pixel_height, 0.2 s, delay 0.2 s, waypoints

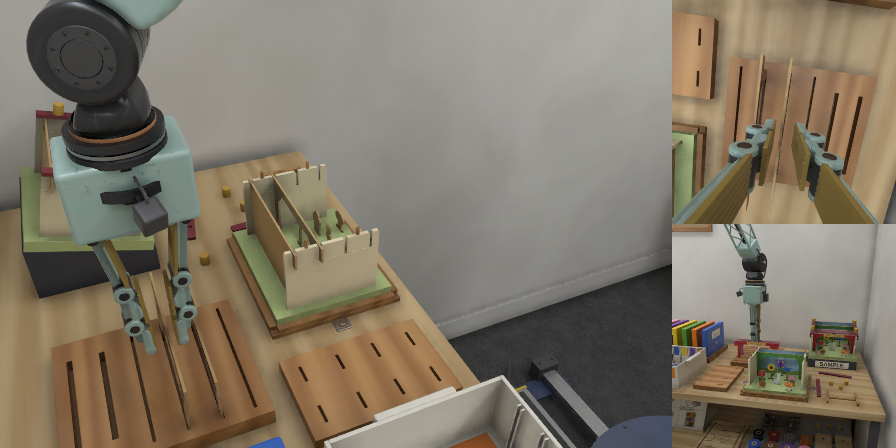R -197 517 505, 1 100 1, -92 1 -40, 23. Base. Camera 639, 0 59 81, 100 -1 0

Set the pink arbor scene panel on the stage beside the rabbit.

R164330111499500501500 B500500500
